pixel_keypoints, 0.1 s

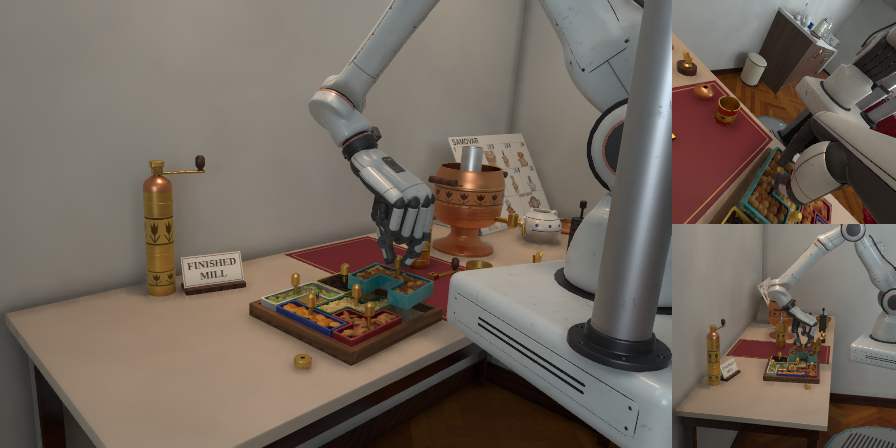R 112 57 985, -5 97 25, 83 18 -53, 1, tips 21 51 176, 23 82 178, 9 64 89, -14 61 80, -30 57 74. Camera 407, 4 -97 -25

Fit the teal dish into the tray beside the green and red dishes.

R568450507558547499565550501t502517495i502484494m500500500r500500499l501500501
